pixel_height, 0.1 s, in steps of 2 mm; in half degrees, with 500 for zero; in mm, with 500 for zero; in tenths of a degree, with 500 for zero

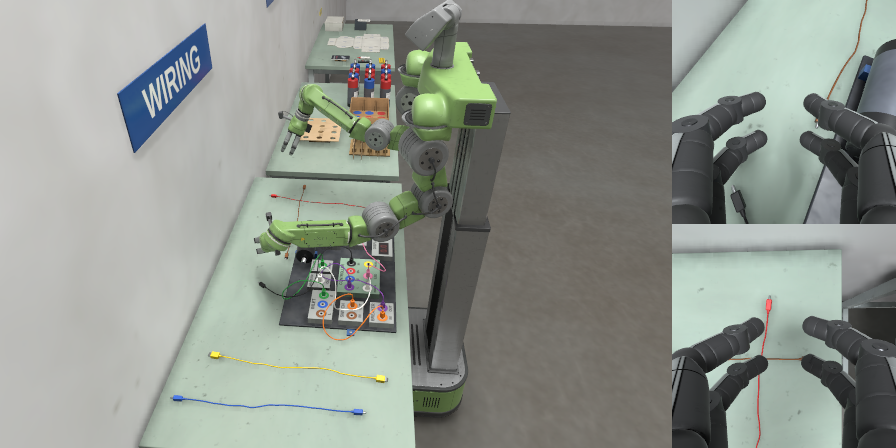R -197 901 1764, -41 91 3, 8 0 100, 30, tips 18 -23 147, 18 23 146, -18 23 147, -18 -23 147. L -223 1011 1265, -24 68 69, 94 -1 33, 30, tips 18 23 147, 18 -23 147, -18 -23 147, -18 23 147. Base. Camera 1925, 0 59 81, 100 0 0

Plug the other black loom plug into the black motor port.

R287147512500500500499t500501500i500500500m500500500r500499500 L266255448516476509499t500500500i500500500m500500500r500500500 B500500500
